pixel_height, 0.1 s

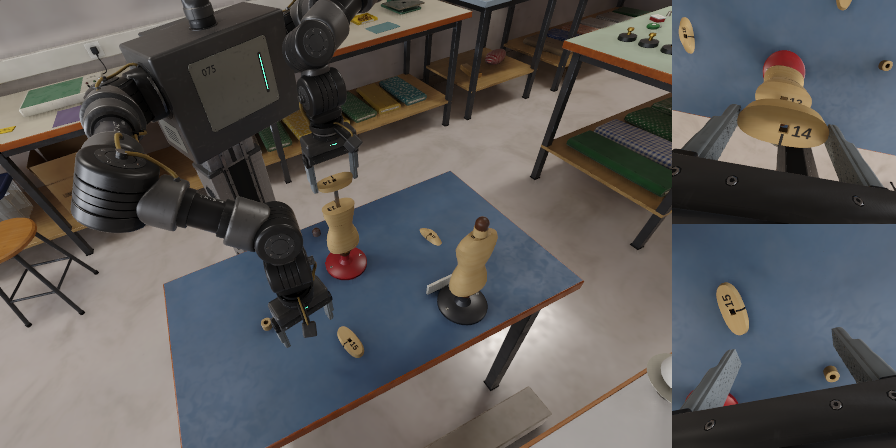R -137 687 381, 0 100 0, -83 0 -56, 98. L -59 502 643, 0 100 0, -91 0 -42, 89. Base. Camera 809, -8 71 70, 99 11 0

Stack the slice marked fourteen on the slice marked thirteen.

R307326122 L333182299500500500497 B500500500
